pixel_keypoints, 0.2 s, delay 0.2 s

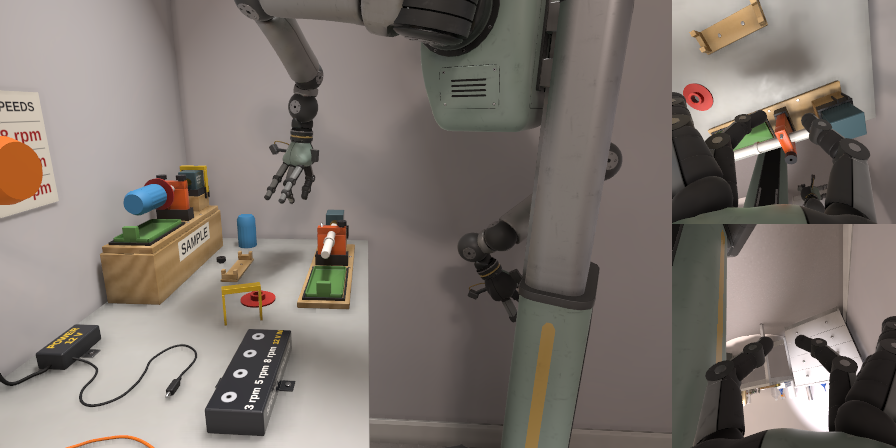R 494 246 1062, 60 80 2, 46 -37 81, 25, tips 0 -22 145, 23 102 129, 0 21 146, -23 101 131. L -103 -77 1116, -8 95 31, 51 -22 83, 40, tips 0 30 145, 23 -102 129, 0 -28 147, -23 -103 129. Base. Camera 1241, -1 -96 -27

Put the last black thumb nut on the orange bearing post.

R661585500687648497689632503t500500500i500499501m500501500r500502498 L457393500455453508449462495t500500500i500499500m500500500r500500500 B500500500
